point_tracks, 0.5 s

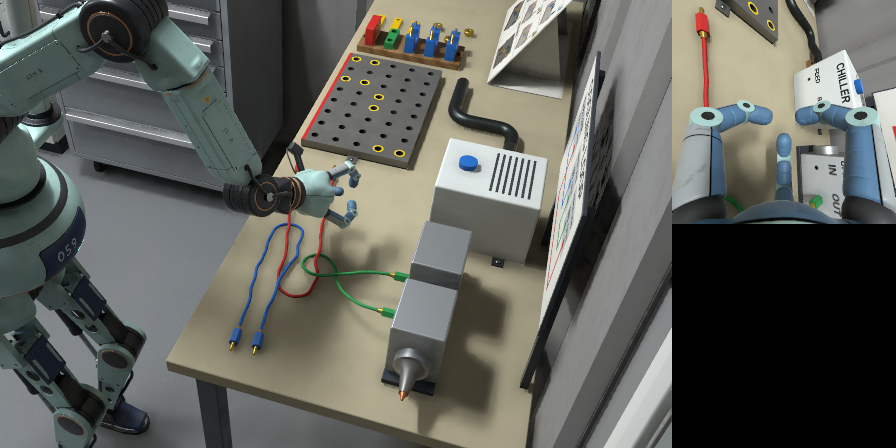R 29 -60 1445, 69 -4 73, 72 15 -67, 29, tips 0 -23 133, 19 11 133, -20 12 133. Base. Camera 1053, 4 -72 -69
0: (305.6, 192.4, 1.358)
1: (340.4, 190.5, 1.461)
2: (359.1, 193.5, 1.428)
3: (0.000, -0.023, 0.133)
4: (0.019, 0.011, 0.133)
5: (-0.020, 0.012, 0.133)
base: (0.000, 0.000, 0.000)

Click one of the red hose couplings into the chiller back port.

0: (321.7, 167.5, 1.389)
1: (327.2, 170.3, 1.512)
2: (350.1, 164.2, 1.498)
4: (0.020, 0.011, 0.132)
5: (-0.020, 0.012, 0.132)
